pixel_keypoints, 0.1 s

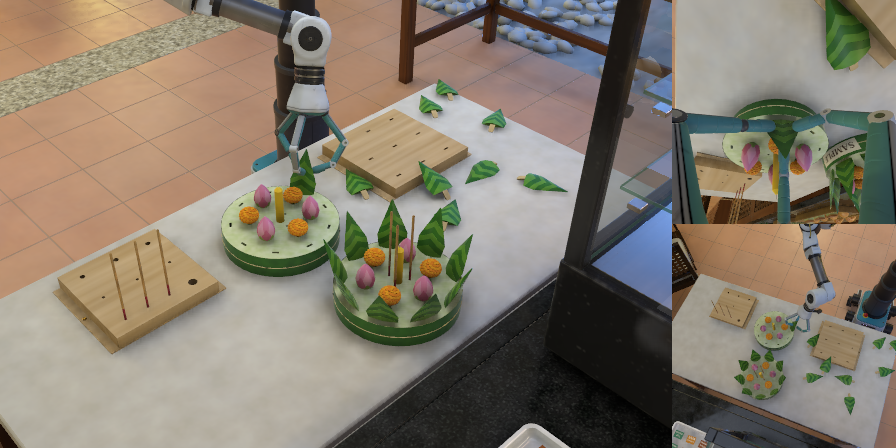R -64 -84 1710, -6 96 29, 69 24 -68, 26, tips 0 -20 167, 17 10 167, -17 10 167. Base. Camera 1056, -1 -78 -62

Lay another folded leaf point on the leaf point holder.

R471340498461425497474431499t500501499i499499499m501499499
